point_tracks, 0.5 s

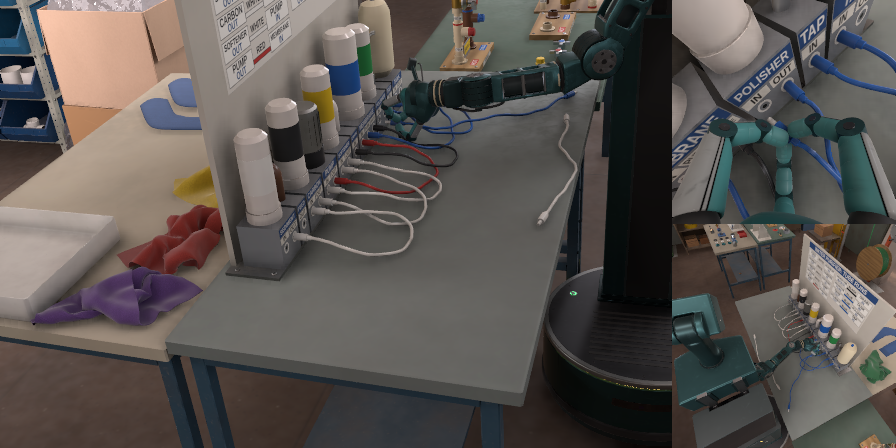R 141 -239 2002, -44 33 83, 87 39 30, 6, tips 0 -4 130, 12 7 138, -13 8 138. Base. Camera 850, -12 -86 -50
0: (421.3, 98.6, 1.902)
1: (390.1, 119.3, 1.998)
2: (399.2, 124.0, 2.006)
3: (0.000, -0.004, 0.130)
4: (0.012, 0.007, 0.138)
5: (-0.013, 0.008, 0.138)
base: (0.000, 0.000, 0.000)

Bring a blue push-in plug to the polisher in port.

0: (418.3, 97.6, 1.905)
1: (388.8, 118.5, 2.003)
2: (396.0, 122.2, 2.009)
3: (0.000, -0.010, 0.136)
4: (0.008, 0.004, 0.135)
5: (-0.008, 0.005, 0.135)
